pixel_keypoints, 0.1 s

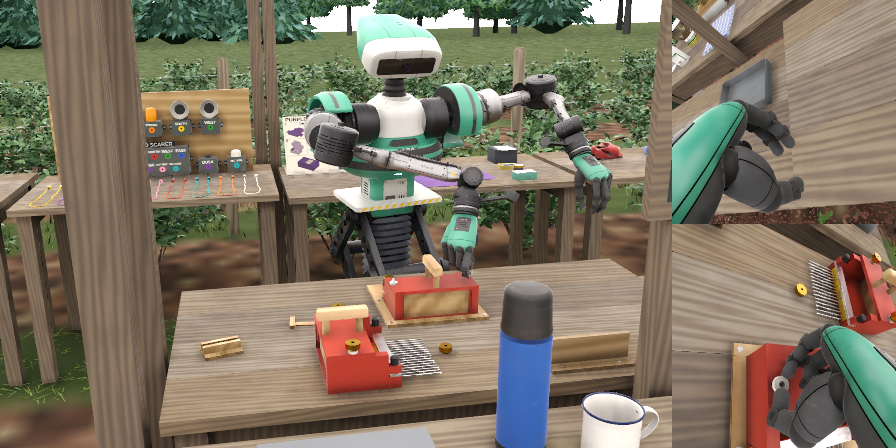R 305 117 1642, 6 92 38, -36 38 -85, 5, tips 18 32 106, 19 60 108, 6 44 65, -10 42 57, -22 41 52. L 676 -48 1883, 4 96 29, -44 -24 86, 32, tips 15 -23 124, 24 -70 126, 6 -70 125, -10 -40 66, -21 -39 59. Base. Camera 1505, -3 -96 -28

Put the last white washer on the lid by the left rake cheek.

R629504501629572499628577502t500502498i500497498m500500500r500500500l500500500 L753406500744469498756474502t500501500i500499499m500499500r500500500l500500500 B500500500
